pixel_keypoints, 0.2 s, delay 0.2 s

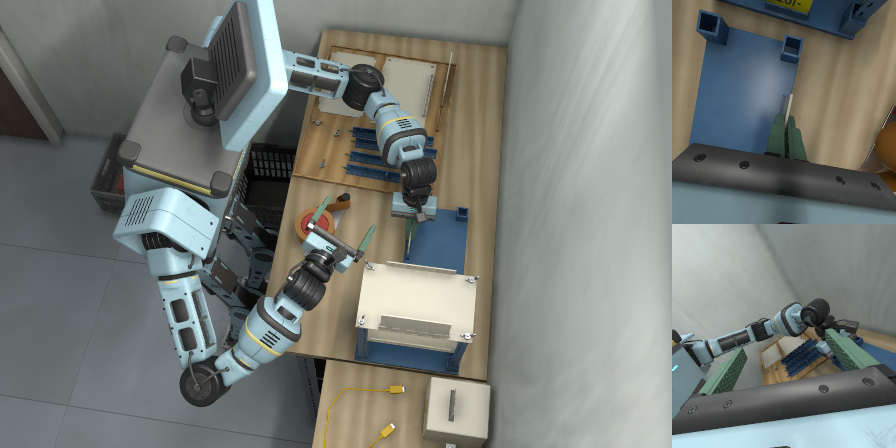R 29 -17 1625, 46 -76 46, 84 54 5, 110. L 197 26 1895, -3 74 68, -99 -12 9, 2. Base. Camera 1778, -2 -46 -89

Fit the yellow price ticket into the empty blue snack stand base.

R487548500 L577464503570515502575516503 B500500500
